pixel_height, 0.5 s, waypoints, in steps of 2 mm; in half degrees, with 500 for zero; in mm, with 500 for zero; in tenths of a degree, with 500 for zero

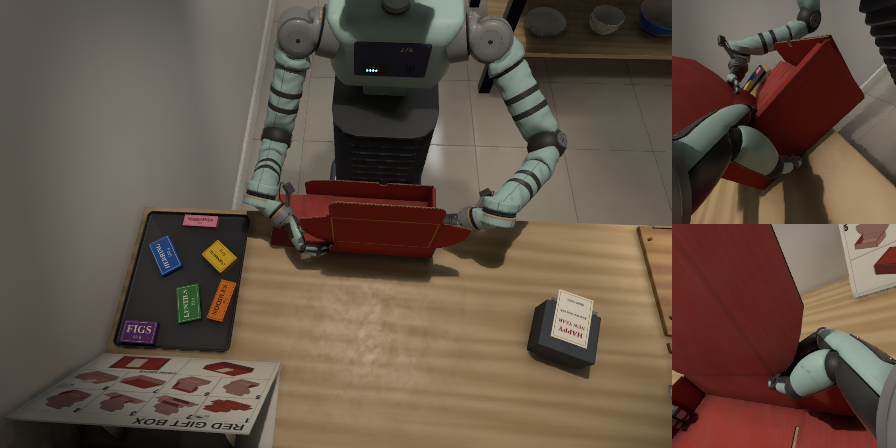R -44 992 432, 94 34 -2, -6 13 -99, 2, tips 13 31 104, 18 45 105, 3 46 105. L 218 1047 480, -18 98 1, 98 18 -8, 12, tips 13 -27 104, 17 -51 106, 4 -52 105. Base. Camera 1924, -2 90 44, 100 3 0

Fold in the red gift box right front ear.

R295223480487482515528t500487499i499516499m500515499 L428215483498492485518t500509500i500490500m500491500 B500500500
